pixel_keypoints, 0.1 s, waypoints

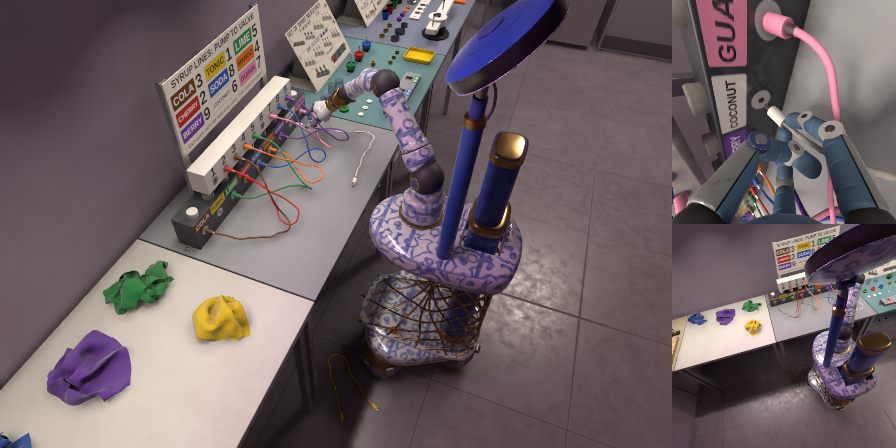R -131 -423 2078, -72 36 60, 52 84 12, 19, tips 0 28 100, 9 6 147, -11 8 147. Base. Camera 2169, -1 -67 -74

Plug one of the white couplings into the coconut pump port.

R485327502464343503468351502t500500500i492499496m509498496 B500500500
